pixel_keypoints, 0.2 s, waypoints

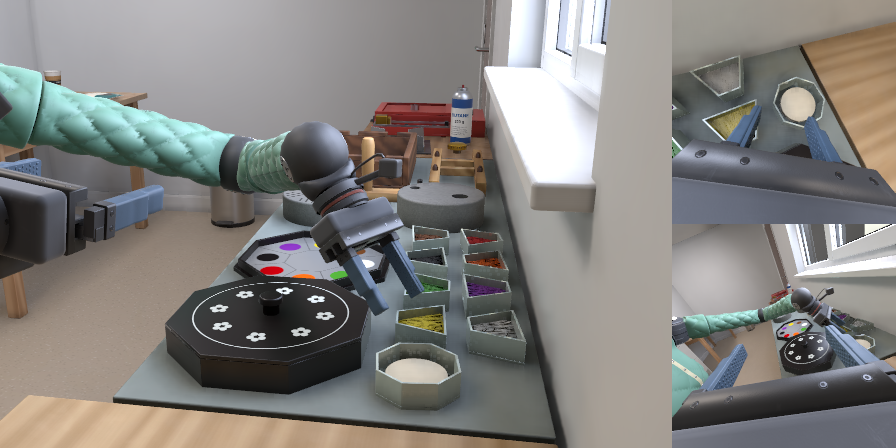R -207 -32 578, 31 -22 92, 94 21 -26, 110. L 74 88 860, 49 85 -20, -68 23 -70, 61. Camera 437, 0 -95 -30

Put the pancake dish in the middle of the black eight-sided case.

R143488500188420500320464500 L523507464534660443601615474
